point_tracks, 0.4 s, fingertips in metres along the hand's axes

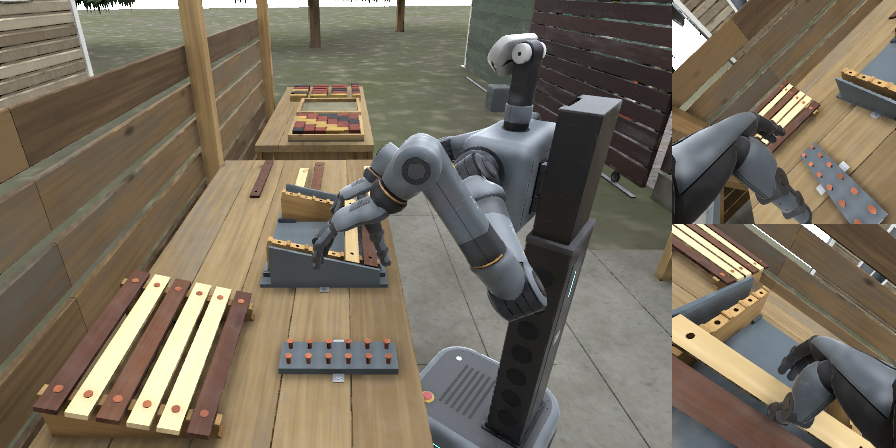R 43 -9 1343, -5 93 37, -100 -3 -4, 43, tips 16 16 124, 26 76 124, 6 77 125, -15 76 121. L 32 61 821, 2 88 47, 98 8 -18, 96, tips 17 13 122, 29 -106 123, 6 -107 125, -18 -107 121. Base. Camera 702, -1 -88 -47
0: (351.7, 181.8, 1.298)
1: (359.7, 220.4, 1.344)
2: (338.8, 219.6, 1.341)
3 thumb: (0.016, 0.016, 0.124)
4 index: (0.026, 0.076, 0.124)
5 middle: (0.006, 0.077, 0.125)
6 ring: (-0.015, 0.076, 0.121)
10: (352.4, 196.7, 0.765)
11: (383.7, 258.8, 0.811)
12: (321.6, 253.2, 0.831)
13 thumb: (0.017, 0.013, 0.122)
14 index: (0.029, -0.106, 0.123)
15 middle: (0.006, -0.107, 0.125)
16 ring: (-0.018, -0.107, 0.121)
base: (0.000, 0.000, 0.000)

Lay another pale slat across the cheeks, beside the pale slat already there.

0: (355.5, 164.5, 1.340)
1: (364.1, 202.6, 1.387)
2: (341.9, 201.8, 1.384)
3 thumb: (0.016, 0.014, 0.124)
4 index: (0.026, 0.079, 0.124)
5 middle: (0.006, 0.079, 0.125)
6 ring: (-0.015, 0.080, 0.121)
10: (352.5, 196.7, 0.765)
11: (383.8, 258.8, 0.811)
12: (321.6, 253.2, 0.831)
